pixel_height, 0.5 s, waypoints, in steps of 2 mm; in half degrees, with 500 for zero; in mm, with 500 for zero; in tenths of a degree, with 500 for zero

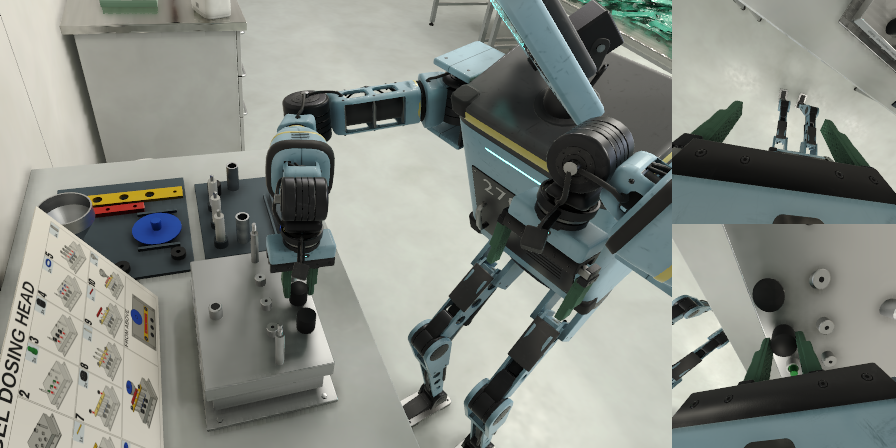R -10 694 613, 0 100 -1, -97 -1 -25, 32. L 308 490 471, 1 100 0, -57 0 82, 110. Base. Camera 1612, 6 65 75, 100 -8 0

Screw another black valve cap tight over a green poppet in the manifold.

R297288459500627498492 L527281561 B500500500
